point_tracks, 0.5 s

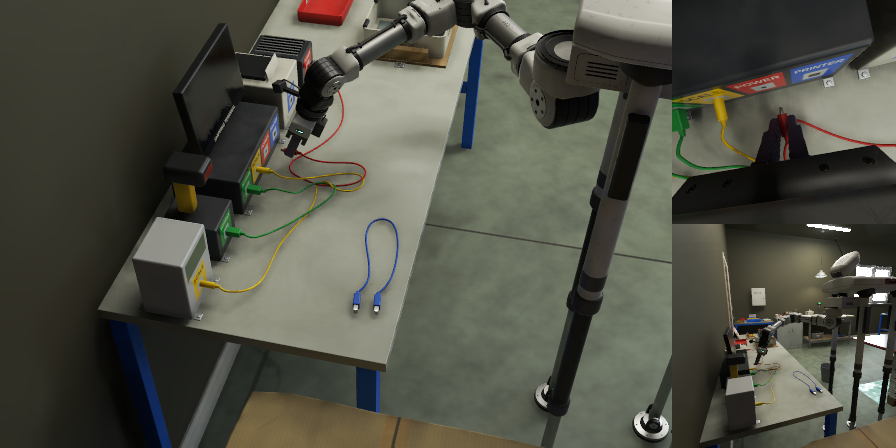R -101 -170 2015, -35 61 71, 26 -66 70, 12. Base. Camera 1314, -2 -72 -69
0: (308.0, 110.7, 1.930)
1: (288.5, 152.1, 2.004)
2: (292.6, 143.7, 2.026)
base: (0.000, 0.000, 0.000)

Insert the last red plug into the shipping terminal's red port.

0: (296.5, 112.3, 1.921)
1: (279.3, 152.8, 1.999)
2: (282.0, 147.3, 2.014)
